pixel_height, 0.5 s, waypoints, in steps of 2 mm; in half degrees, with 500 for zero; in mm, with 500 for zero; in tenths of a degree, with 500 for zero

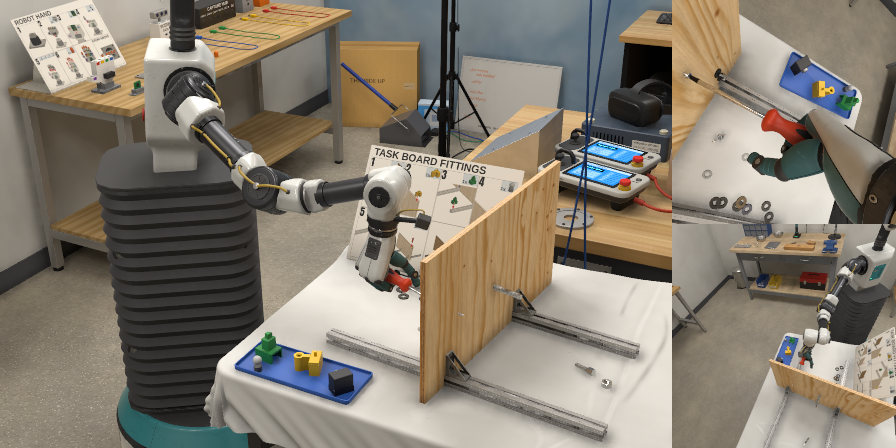R 90 975 1695, 36 85 39, -59 53 -61, 0, tips 53 18 120, 18 27 89, 5 35 68, -10 35 62, -24 37 53. Base. Camera 1853, -1 44 90, 100 3 0

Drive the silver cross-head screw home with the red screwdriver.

R399280445530511480501t500500500i500500499m500501496r500503495l502501500 B500500500
